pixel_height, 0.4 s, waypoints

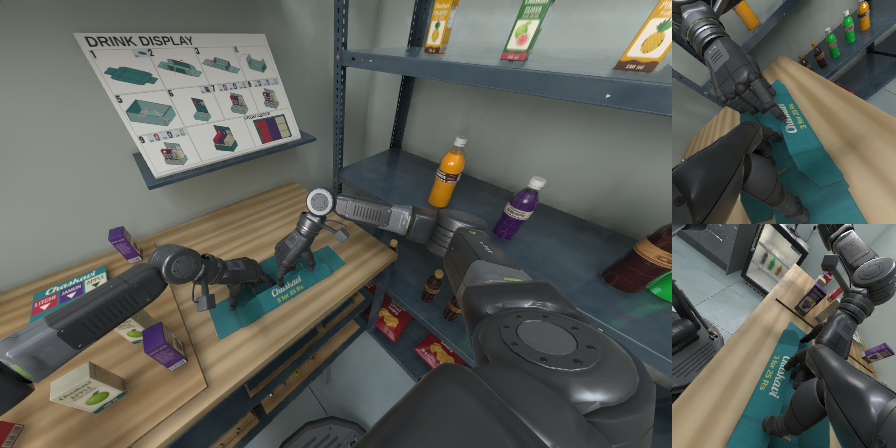R -100 508 369, 1 100 0, -80 0 -59, 51, tips 16 2 124, 16 92 125, 6 44 74, -9 41 66, -21 39 60. L -209 537 329, 1 100 1, -79 1 -62, 71, tips 15 13 123, 15 -102 125, 6 -43 75, -10 -40 66, -21 -39 60. Base. Head -34 40. Camera 549, 1 66 75, 100 -1 0

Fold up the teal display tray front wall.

R298276048500500500501t497500500i498499501m500500500r500500499l500500500 L253296003499500501485t501493502i502511503m500500501r500500500l500499500 B500500500
